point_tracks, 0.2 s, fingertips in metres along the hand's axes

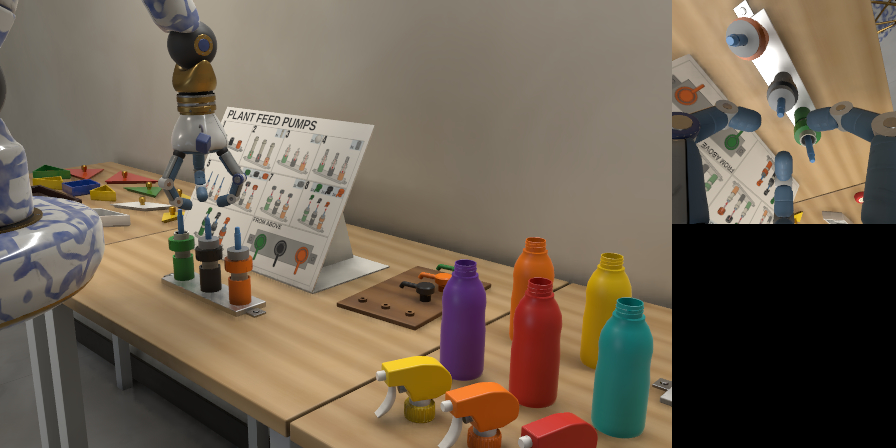R -212 -30 1172, 2 96 27, -96 -5 26, 45, tips 0 -31 132, 27 15 133, -26 15 132. Base. Camera 435, -1 -96 -27
0: (197.6, 130.2, 1.140)
1: (221.8, 205.5, 1.163)
2: (184.6, 203.7, 1.181)
3 thumb: (0.000, -0.031, 0.132)
4 index: (0.027, 0.015, 0.133)
5 middle: (-0.026, 0.015, 0.132)
base: (0.000, 0.000, 0.000)

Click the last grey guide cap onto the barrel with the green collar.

0: (194.6, 115.7, 1.140)
1: (218.7, 191.4, 1.164)
2: (181.4, 189.7, 1.181)
3 thumb: (0.000, -0.030, 0.131)
4 index: (0.027, 0.015, 0.132)
5 middle: (-0.027, 0.015, 0.132)
